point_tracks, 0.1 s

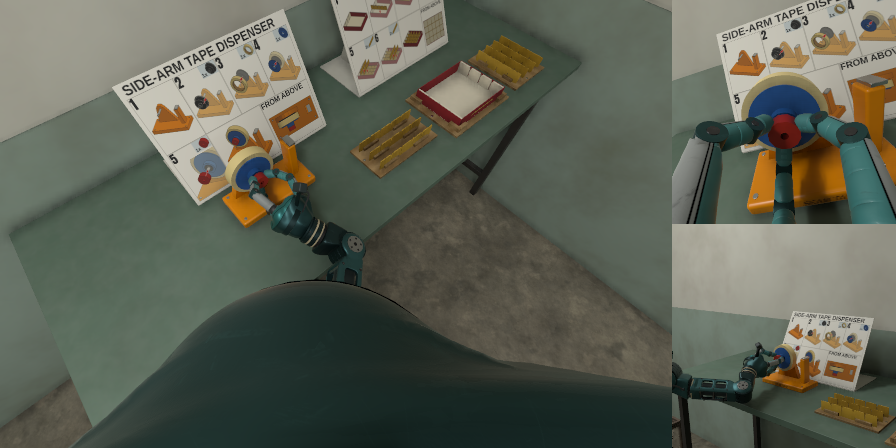R -165 -92 729, -65 -66 36, 52 -5 85, 26, tips 0 -21 151, 19 11 152, -18 10 151. Base. Camera 706, 0 -48 -88
0: (293.5, 217.0, 0.686)
1: (253.0, 180.8, 0.710)
2: (267.7, 182.0, 0.748)
3: (0.000, -0.021, 0.151)
4: (0.019, 0.011, 0.152)
5: (-0.018, 0.010, 0.151)
base: (0.000, 0.000, 0.000)

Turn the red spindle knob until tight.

0: (294.1, 216.9, 0.686)
1: (255.9, 180.9, 0.715)
2: (266.1, 181.9, 0.743)
3: (0.000, -0.019, 0.150)
4: (0.016, 0.009, 0.151)
5: (-0.015, 0.008, 0.150)
